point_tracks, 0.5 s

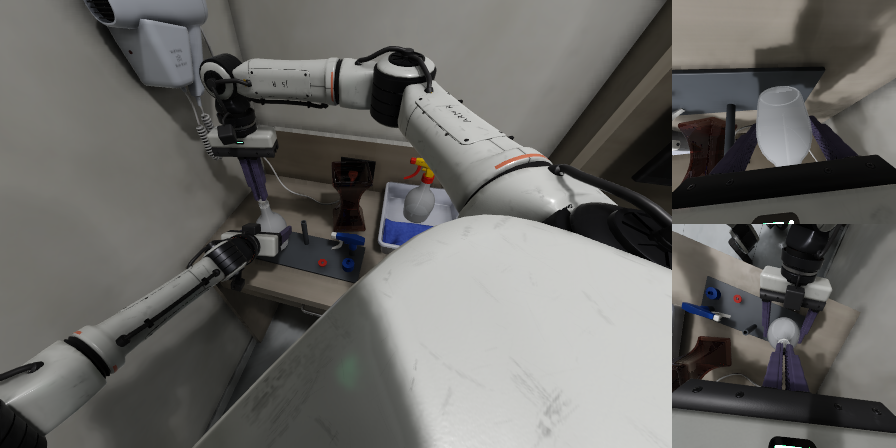R -194 -76 576, 0 70 72, -100 -3 2, 6. L -193 16 678, 7 -21 98, -100 -6 6, 90. Base. Head -47 46. Camera 567, 0 -69 -72
0: (246.5, 150.2, 0.490)
1: (264.6, 193.6, 0.576)
2: (254.7, 193.4, 0.577)
10: (254.7, 239.5, 0.561)
11: (253.8, 227.3, 0.681)
12: (289.2, 229.5, 0.675)
base: (0.000, 0.000, 0.000)
head: (-0.829, 0.804)

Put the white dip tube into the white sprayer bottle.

0: (248.9, 156.9, 0.502)
1: (272.2, 198.6, 0.588)
2: (250.4, 198.1, 0.589)
10: (254.8, 239.7, 0.562)
11: (255.3, 227.6, 0.682)
12: (287.6, 229.6, 0.676)
head: (-0.827, 0.803)
